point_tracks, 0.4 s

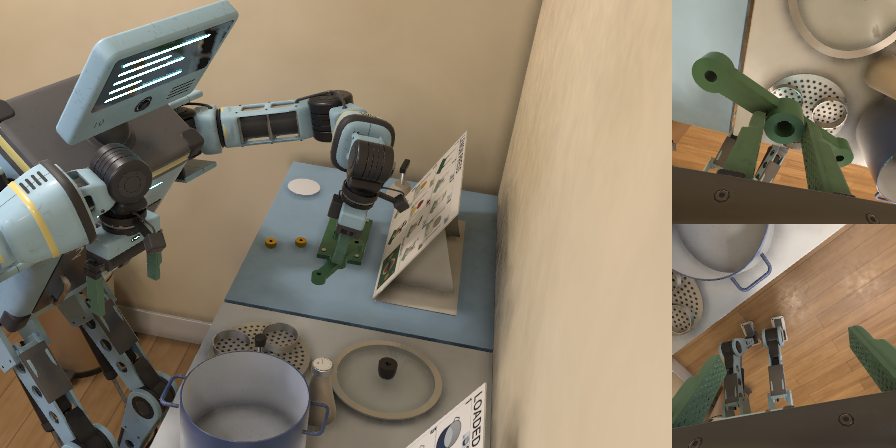R -330 102 1298, -9 84 53, -53 41 -74, 110. L 7 53 1602, -27 80 53, -12 52 -85, 33. Base. Camera 1132, 9 -84 -53
0: (122.5, 223.7, 1.235)
1: (154.6, 269.4, 1.346)
2: (94.8, 307.8, 1.250)
10: (356.0, 199.9, 1.538)
11: (337.0, 258.1, 1.580)
12: (340.2, 243.0, 1.625)
base: (0.000, 0.000, 0.000)

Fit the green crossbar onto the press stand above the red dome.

0: (122.8, 223.4, 1.235)
1: (154.8, 269.2, 1.347)
2: (95.1, 307.4, 1.251)
10: (356.2, 199.1, 1.538)
11: (337.4, 255.9, 1.584)
12: (340.1, 243.7, 1.621)
base: (-0.012, 0.049, 0.094)
